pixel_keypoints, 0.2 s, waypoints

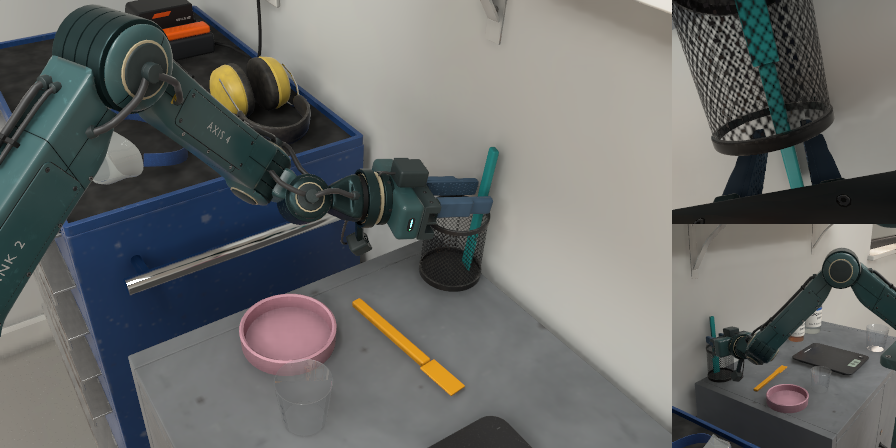R 172 -35 871, 95 -3 30, -26 -58 77, 32. Camera 610, 0 -80 -60

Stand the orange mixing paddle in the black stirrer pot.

R540459495
